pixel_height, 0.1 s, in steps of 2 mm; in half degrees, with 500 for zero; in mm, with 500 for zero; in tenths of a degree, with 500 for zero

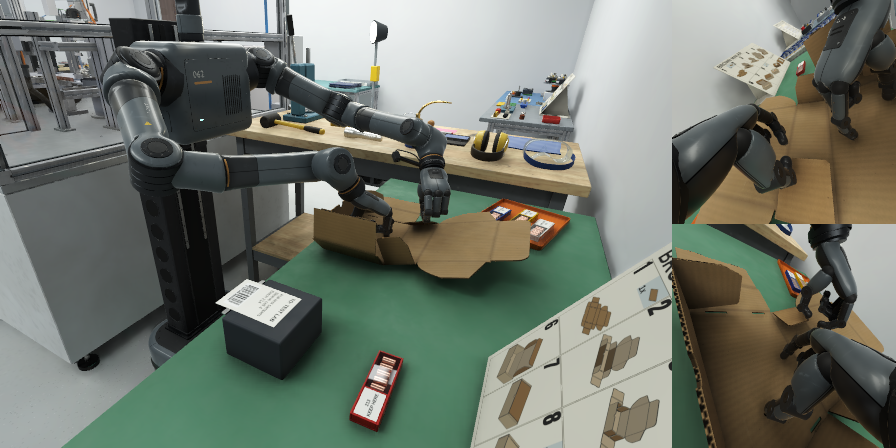R 103 436 817, 0 100 1, 99 0 15, 45, tips 17 5 123, 27 89 124, 6 44 75, -13 40 67. L 241 399 832, 0 98 -21, -2 21 98, 7, tips 18 -30 110, 25 -64 111, 6 -44 71, -13 -40 63. Base. Camera 1275, 1 44 90, 100 -3 0

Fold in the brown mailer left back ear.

R371238415500500499485t501505500i500499499m500500500r500500500 L426229429500500500521t499516498i502488498m500500504r500500503 B500500500
